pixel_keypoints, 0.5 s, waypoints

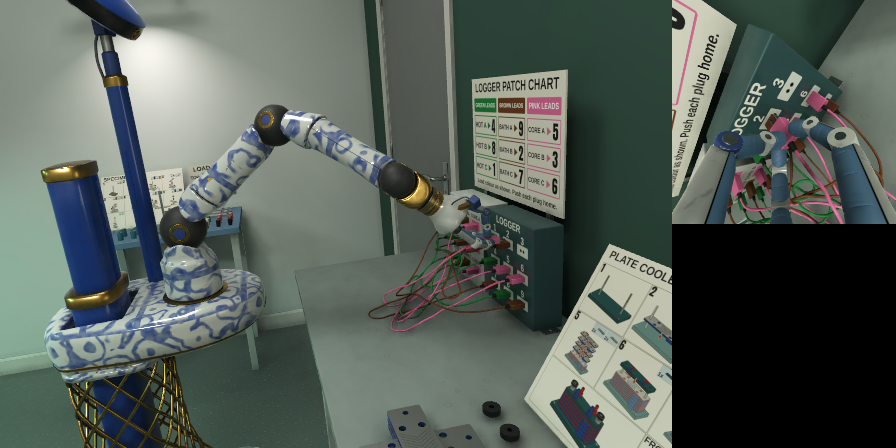R 336 31 1076, 83 49 28, -53 84 11, 11, tips 0 -6 139, 17 4 144, -17 3 144. Base. Camera 547, -10 -96 -26

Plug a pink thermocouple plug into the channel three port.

R622499471666532472661545471t500503498i470494482m530494482 B500500500
